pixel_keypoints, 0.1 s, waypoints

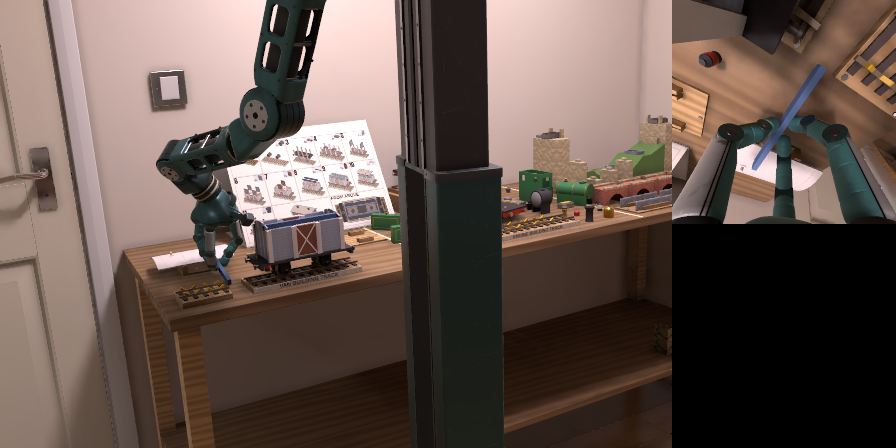R -255 79 1447, -4 92 39, -90 14 -41, 15, tips 0 -15 153, 13 8 153, -15 8 152. Base. Camera 436, -7 -97 -24

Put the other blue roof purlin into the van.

R378478500385553498375556503t500501499i493495499m506496500 B500500501
